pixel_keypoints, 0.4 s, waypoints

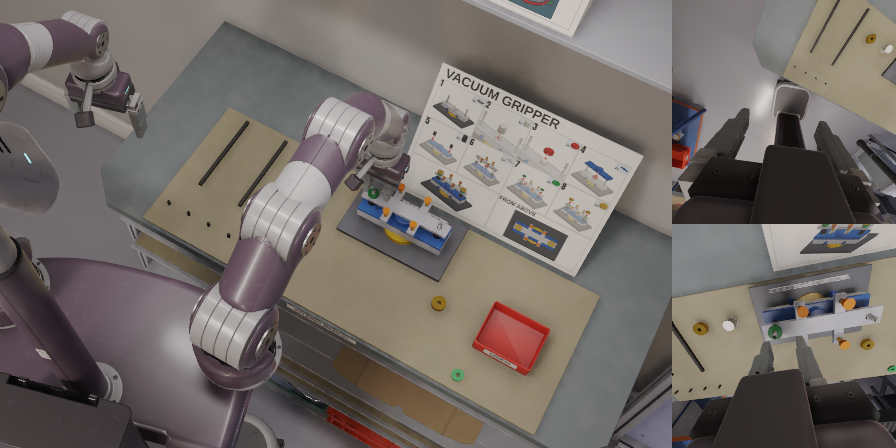R 84 -70 1721, -3 48 88, 88 44 -21, 34. L -386 -177 1503, -3 46 89, 97 23 -9, 94. Base. Camera 1627, 3 -47 -88

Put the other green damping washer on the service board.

R542391508525431508549448508 L263282500308356500246335500 B500500500
